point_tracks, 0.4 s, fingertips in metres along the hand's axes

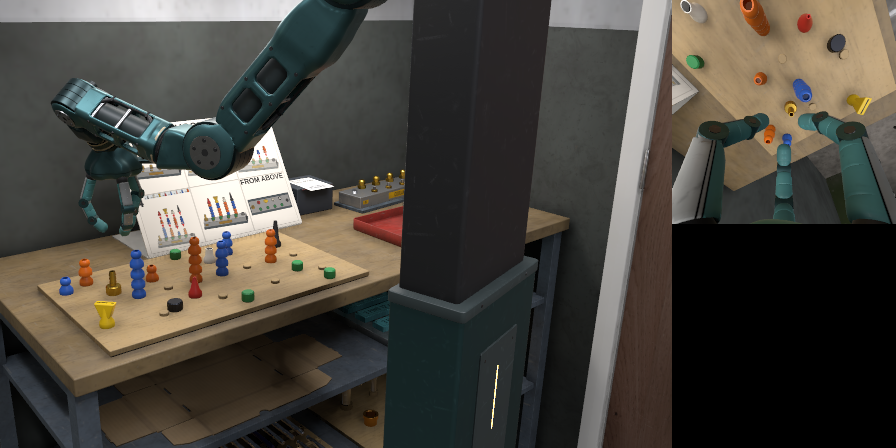R -401 0 1286, -1 95 31, -41 28 -87, 40, tips 0 -29 152, 24 14 152, -24 14 152. Base. Camera 548, 2 -95 -31
0: (112.0, 159.4, 1.248)
1: (128.7, 218.5, 1.312)
2: (106.4, 227.7, 1.259)
3 thumb: (0.000, -0.029, 0.152)
4 index: (0.024, 0.014, 0.152)
5 middle: (-0.024, 0.014, 0.152)
base: (0.000, 0.000, 0.000)

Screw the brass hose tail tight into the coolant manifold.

0: (102.3, 194.0, 1.252)
1: (118.9, 251.7, 1.315)
2: (95.8, 261.8, 1.262)
4 index: (0.025, 0.014, 0.152)
5 middle: (-0.025, 0.014, 0.152)
